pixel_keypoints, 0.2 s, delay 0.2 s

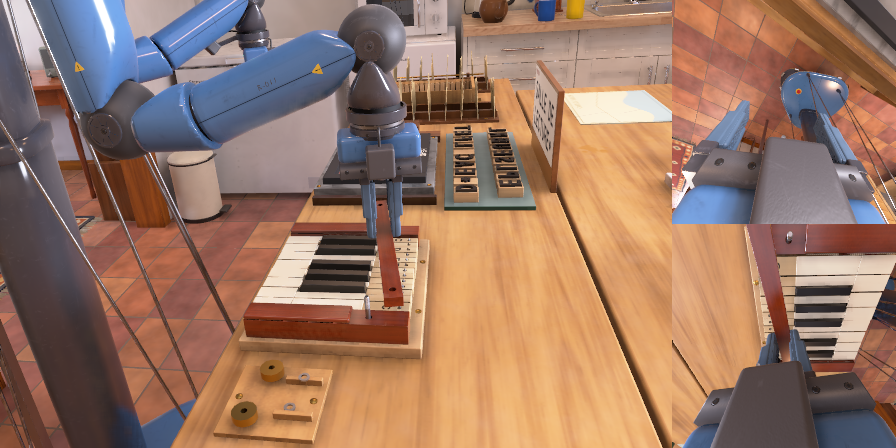R 60 1 716, 9 90 43, -100 8 5, 19. L -161 -264 1245, 9 90 43, 17 41 -90, 94. Base. Camera 1294, -9 -90 -43

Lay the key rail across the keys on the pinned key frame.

R537361537555494532531493538 L418235500 B500500500
